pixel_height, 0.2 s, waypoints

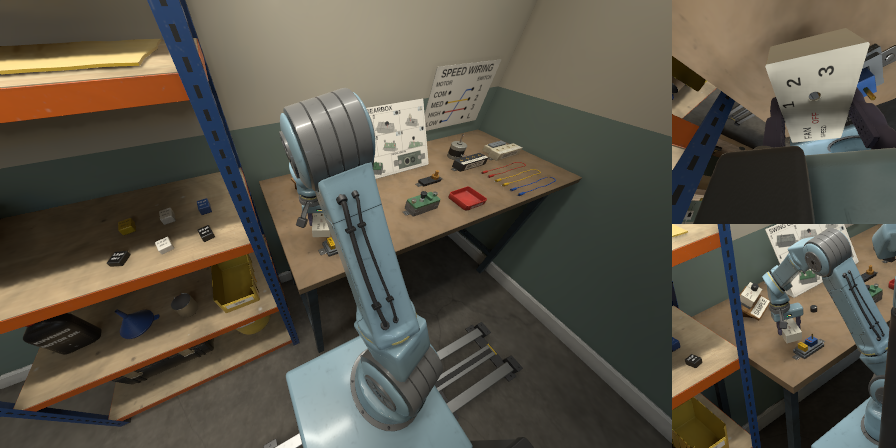R -74 513 517, 0 100 -1, 100 0 2, 56. Camera 595, 0 71 70, 100 0 0

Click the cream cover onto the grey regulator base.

R321220087500552499489
